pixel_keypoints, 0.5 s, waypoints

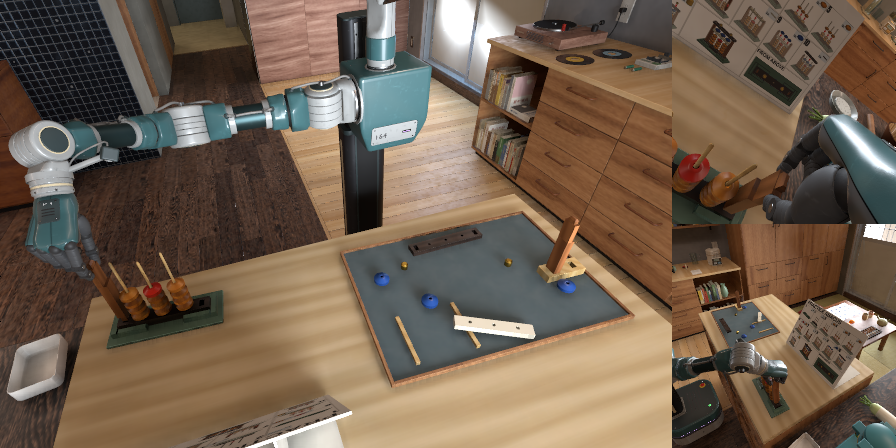R -441 78 675, 8 78 63, 22 60 -77, 11, tips 16 29 124, 16 64 125, 6 45 63, -10 43 56, -22 42 51. Base. Camera 1444, -6 -77 -64

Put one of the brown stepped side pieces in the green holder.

R222489508259561501256572513t501519494i502482494m500500500r500500500l500500500 B500500500
